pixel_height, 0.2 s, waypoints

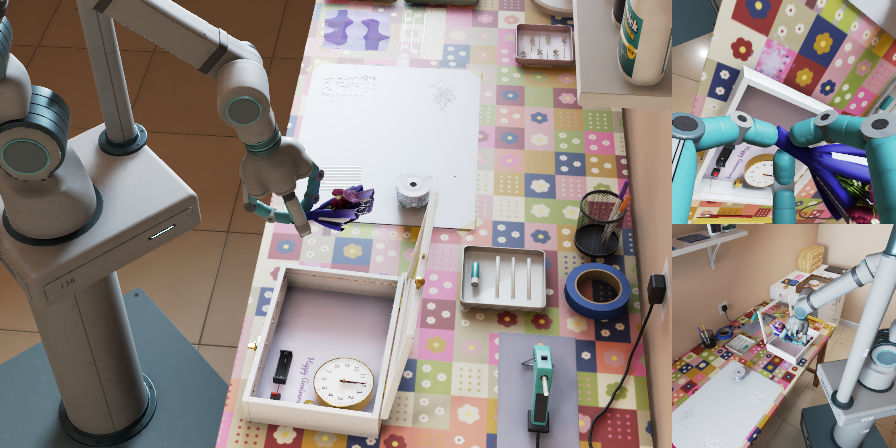R -102 1351 1330, 25 97 0, 95 -25 -17, 16, tips 0 -17 160, 15 8 160, -17 10 160. Camera 1520, -2 71 70, 100 3 0

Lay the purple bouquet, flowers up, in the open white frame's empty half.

R293251146499501517485t500503498i497498498m504498499
